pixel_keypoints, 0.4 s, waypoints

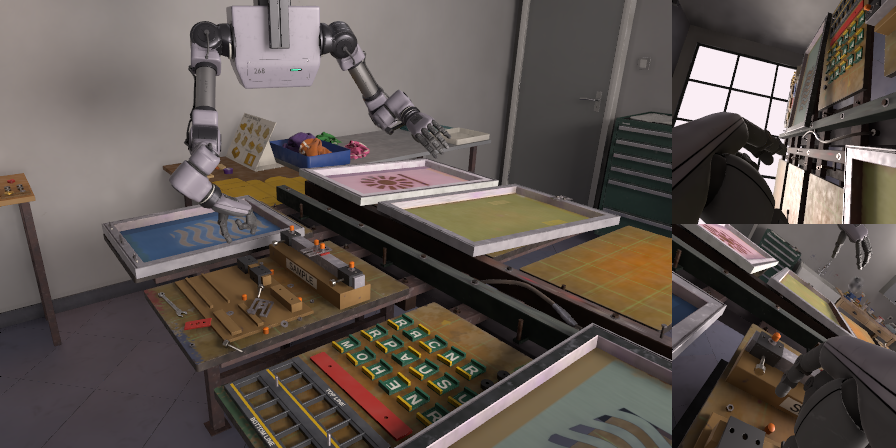R -258 29 1433, 12 89 43, 89 -29 35, 35, tips 15 12 125, 24 81 126, 5 44 74, -11 40 66, -27 38 60. L 307 -218 1613, 63 78 3, 9 -11 99, 96, tips 15 12 123, 26 -105 124, 5 -106 125, -16 -106 122, -40 -102 103. Base. Camera 668, 0 -93 -36

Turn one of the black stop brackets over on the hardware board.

R400480516399543514420532516t500500500i500500500m500500500r500500500l500501500 L574347500 B500500500
